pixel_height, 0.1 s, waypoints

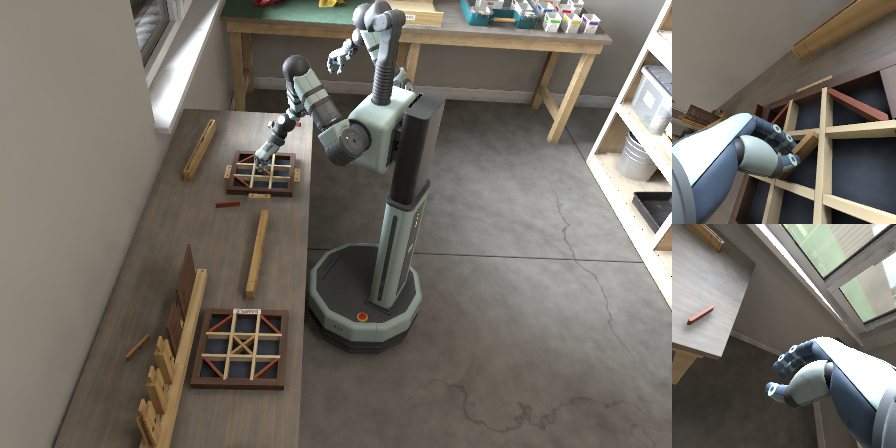R 68 1071 2055, 0 100 0, -87 0 49, 16, tips 13 25 104, 20 53 105, 5 54 105, -8 34 55. L -201 1238 1574, -6 100 -1, 71 5 70, 1, tips 12 -32 104, 20 -45 105, 6 -46 105, -8 -36 47. Base. Camera 1277, 5 69 72, 100 -7 0

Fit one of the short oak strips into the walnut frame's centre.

R334070206500500500501t500500500i500500500m500499500r500500500 L261169029499500499499t501493497i499504498m500503499r500501501 B500500500
